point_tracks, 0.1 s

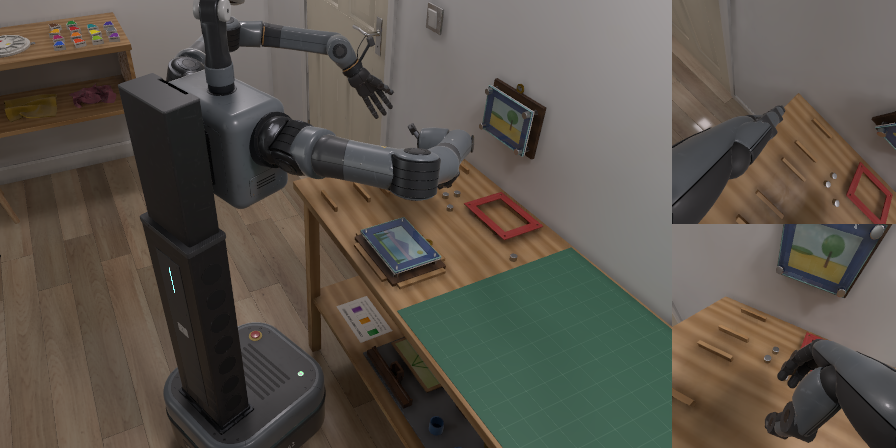R 268 -115 1684, -31 59 75, 88 -13 46, 45, tips 17 16 124, 26 77 125, 6 78 124, -13 41 67. L 153 -366 1837, 56 80 -22, -21 -11 -97, 27, tips 58 -103 74, 33 -140 101, 6 -153 101, -22 -144 97. Base. Camera 1867, 0 -79 -61
0: (449.0, 153.3, 1.594)
1: (420.7, 183.3, 1.669)
2: (439.0, 181.0, 1.699)
3: (0.017, 0.016, 0.124)
4: (0.026, 0.077, 0.125)
5: (0.006, 0.078, 0.124)
6: (-0.013, 0.041, 0.067)
10: (362.5, 75.0, 1.863)
11: (383.7, 101.8, 1.815)
12: (385.7, 106.4, 1.860)
13: (0.058, -0.103, 0.074)
14: (0.033, -0.140, 0.101)
15: (0.006, -0.153, 0.101)
16: (-0.022, -0.144, 0.097)
base: (0.000, 0.000, 0.000)

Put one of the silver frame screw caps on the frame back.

0: (449.4, 150.9, 1.609)
1: (425.4, 185.0, 1.678)
2: (442.5, 180.2, 1.710)
10: (362.5, 75.1, 1.863)
11: (383.7, 101.8, 1.815)
12: (385.7, 106.4, 1.860)
14: (0.034, -0.142, 0.097)
15: (0.006, -0.152, 0.102)
